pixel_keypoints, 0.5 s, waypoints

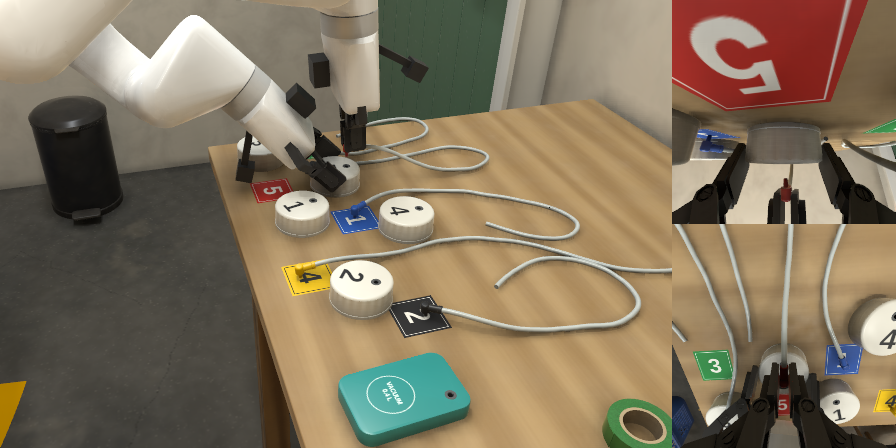R 25 -133 931, 5 81 58, 24 55 -80, 10. L -11 -88 953, 69 55 46, -9 -57 82, 73. Camera 503, 2 -82 -57

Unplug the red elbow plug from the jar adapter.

R517238465517357464522366472 L441331504496390500501429510
